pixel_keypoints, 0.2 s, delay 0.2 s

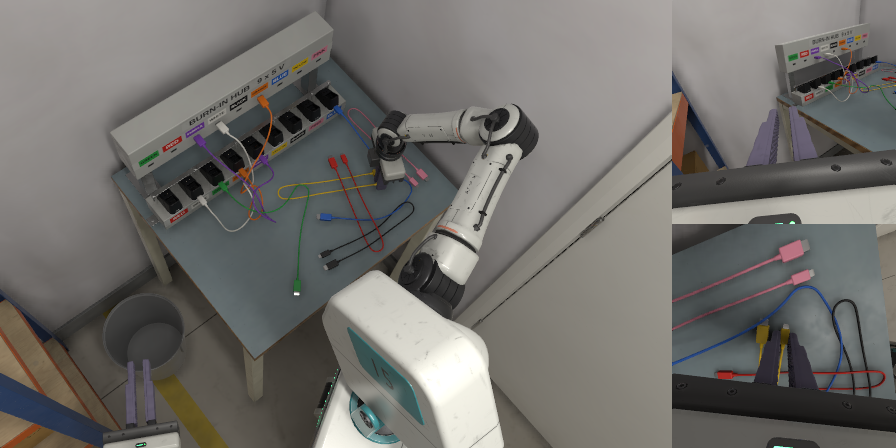R 112 -106 1656, -6 39 92, 22 90 -37, 12. L -375 275 1249, -20 -83 52, 97 -11 20, 16. Base. Camera 2254, 10 -39 -91

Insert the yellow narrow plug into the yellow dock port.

R551390477543420477546430480 B500500500
